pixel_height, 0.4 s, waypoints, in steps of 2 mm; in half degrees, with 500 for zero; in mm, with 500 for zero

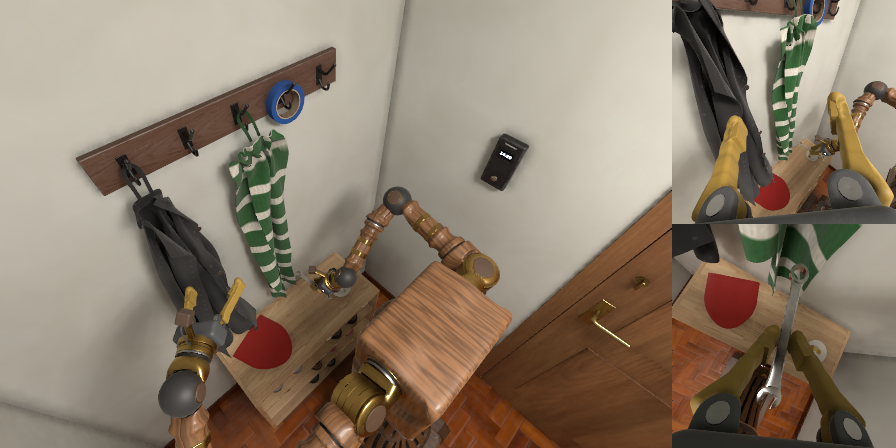R -61 1157 621, -50 81 31, 52 0 85, 12. L -249 659 339, 1 13 99, 96 -29 3, 100. Camera 2155, 1 79 62, 100 -1 0

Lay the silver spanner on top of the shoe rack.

R303309436495500492488 L214289747500500500500
